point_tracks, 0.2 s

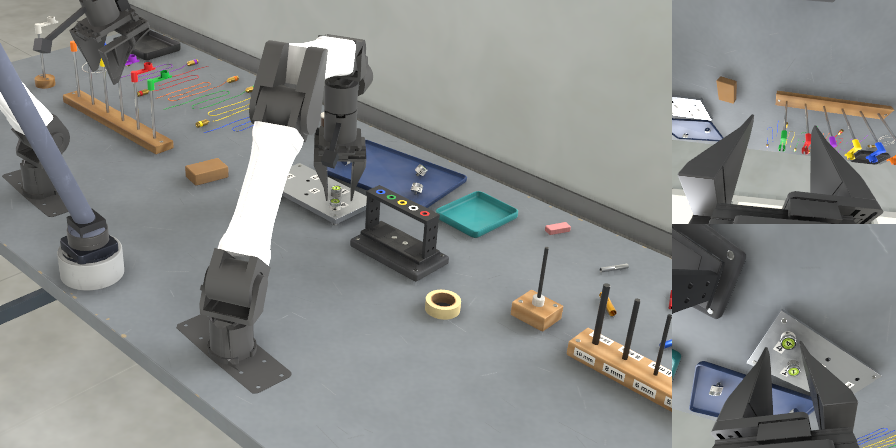R 6 -53 1742, -2 85 52, -100 -1 -1, 40. L -426 -279 1816, 23 72 66, -64 -40 65, 75. Camera 885, 3 -86 -51
0: (339.6, 131.4, 1.680)
1: (355.3, 193.2, 1.742)
2: (321.2, 192.7, 1.742)
10: (76.4, 14.5, 1.737)
11: (90.0, 63.1, 1.847)
12: (115.3, 78.5, 1.785)

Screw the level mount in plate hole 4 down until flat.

0: (339.9, 134.7, 1.683)
1: (353.5, 193.9, 1.754)
2: (322.2, 199.5, 1.733)
10: (76.7, 14.6, 1.737)
11: (90.0, 63.2, 1.847)
12: (115.4, 78.7, 1.785)
